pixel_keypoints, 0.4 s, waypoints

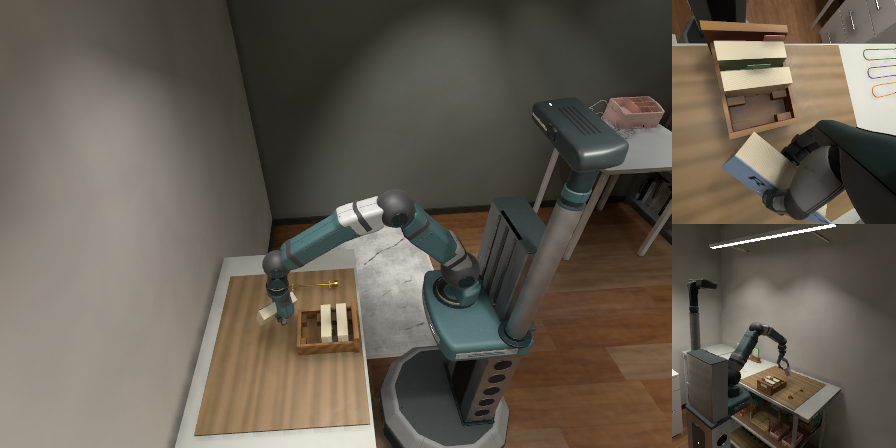R -187 268 1214, -41 29 87, 43 90 -10, 30, tips 15 24 124, 21 69 125, 5 71 125. Base. Camera 1129, -5 -76 -64

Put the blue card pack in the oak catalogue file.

R449617478446610490446626487t501515497i499489497m500494498 B500500500
